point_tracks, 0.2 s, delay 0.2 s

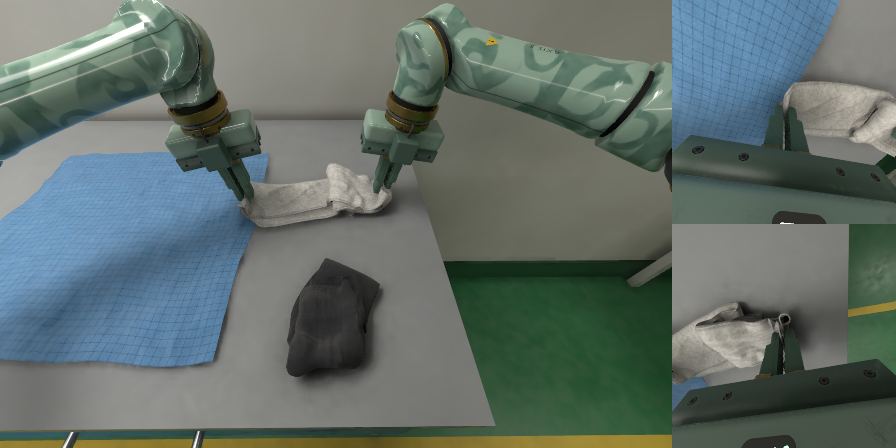R 80 -68 480, -16 66 73, 99 12 12, 5. L -152 -55 452, 14 64 76, 97 -24 2, 5. Base. Head 0 48. Camera 487, 0 -67 -74
0: (404.9, 120.4, 0.392)
1: (374.1, 183.5, 0.479)
2: (387.7, 185.4, 0.482)
10: (207.0, 123.3, 0.361)
11: (250.3, 188.1, 0.452)
12: (235.5, 191.6, 0.452)
base: (0.000, 0.000, 0.000)
head: (-0.001, 0.839)

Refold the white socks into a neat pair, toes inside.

0: (424.6, 115.1, 0.388)
1: (391.2, 180.0, 0.475)
2: (402.4, 181.5, 0.477)
10: (207.2, 123.4, 0.361)
11: (251.0, 188.0, 0.452)
12: (235.1, 191.8, 0.452)
head: (-0.001, 0.841)
